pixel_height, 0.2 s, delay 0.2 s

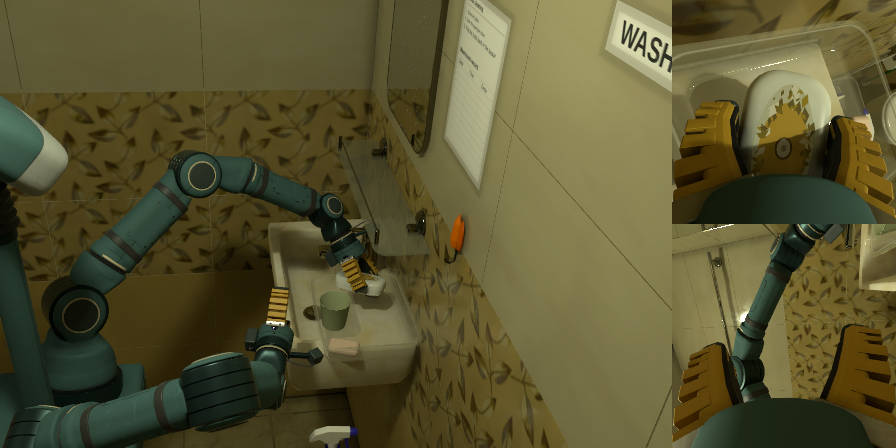R -64 914 1133, 10 -21 97, 2 98 21, 74. L 124 1006 1361, 54 73 -43, -34 -28 -90, 66. Camera 1092, 3 53 85, 100 -5 0

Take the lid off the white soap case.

R281306178500500500499 L346264119456491514466
